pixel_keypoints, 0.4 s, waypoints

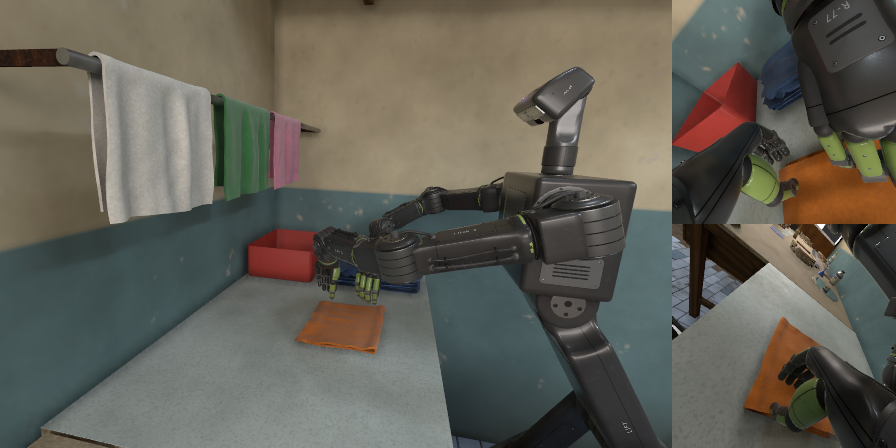R 120 225 1036, -4 98 21, -34 18 -92, 34, tips 15 23 124, 21 71 125, 4 72 125, -12 72 122, -27 74 109. L -11 214 1065, -3 98 21, -2 21 -98, 34, tips 15 -23 124, 21 -71 125, 4 -71 125, -13 -72 122, -27 -74 110. Base. Camera 487, 4 -98 -21

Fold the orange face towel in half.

R539567505538615509533628500t500500500i500500500m500500501r500500500l500500500 L495561505494621500495607509t500500500i500501500m500501500r500500500l500500500 B500500500
